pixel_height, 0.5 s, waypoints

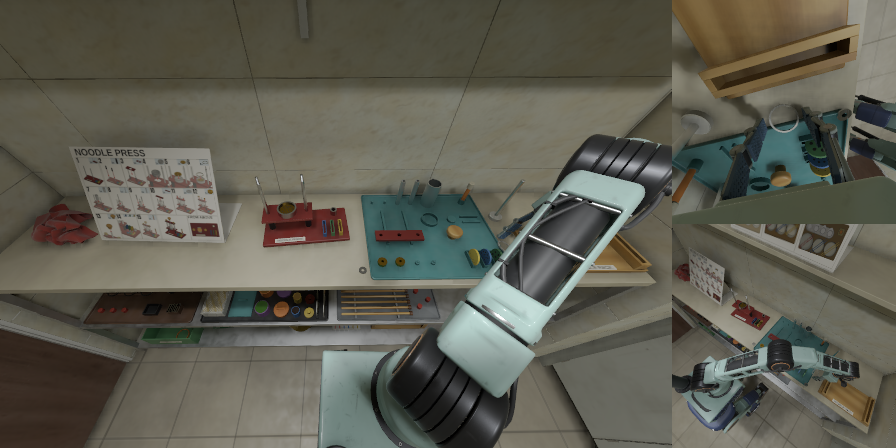R 562 585 424, -28 96 0, 1 0 -100, 64. Base. Camera 616, 0 76 65, 100 0 0

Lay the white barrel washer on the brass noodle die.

R509243027500500499481 B500500500
